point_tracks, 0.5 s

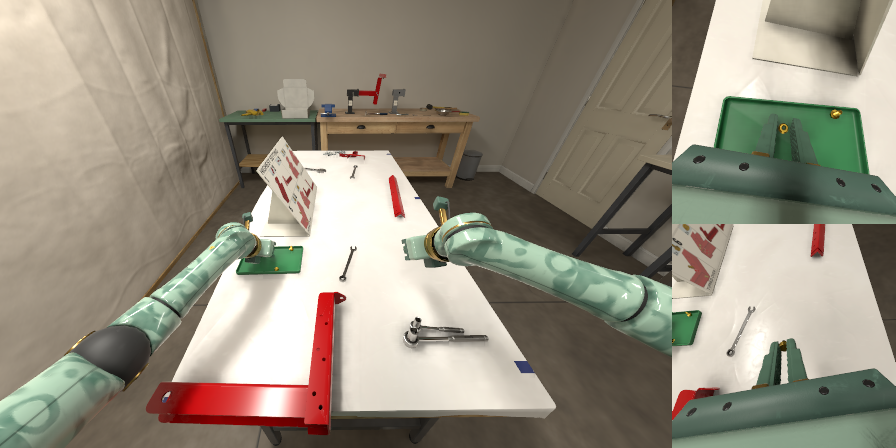R 193 64 576, -13 18 98, 98 -12 15, 10. L -233 95 754, 7 26 96, 99 5 -9, 19. Base. Head 0 35. Camera 532, 0 -82 -57
0: (437.1, 243.9, 0.459)
1: (404.8, 248.8, 0.573)
2: (415.6, 247.2, 0.578)
10: (250.1, 245.5, 0.638)
11: (271.3, 251.6, 0.752)
12: (260.1, 250.9, 0.756)
base: (0.000, 0.000, 0.000)
head: (0.001, 0.612)

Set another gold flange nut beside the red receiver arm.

0: (437.1, 243.9, 0.459)
1: (406.6, 248.5, 0.574)
2: (413.8, 247.4, 0.577)
10: (249.9, 244.8, 0.638)
11: (271.0, 251.0, 0.752)
12: (259.8, 250.3, 0.755)
